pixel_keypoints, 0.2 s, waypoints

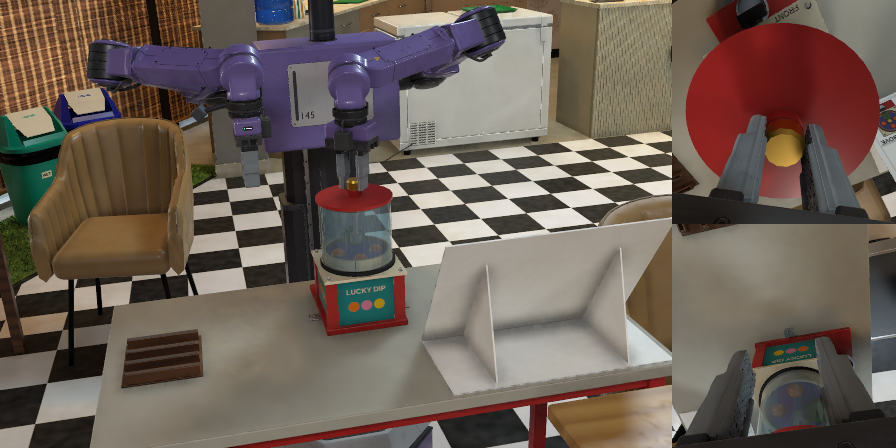R -166 -92 1507, 5 93 35, -18 -34 92, 48. L 35 -83 1540, 5 93 36, 89 12 -45, 29. Base. Camera 770, -5 -93 -36

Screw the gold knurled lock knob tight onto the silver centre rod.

R409338500 L514350500519439502514435498 B500500500
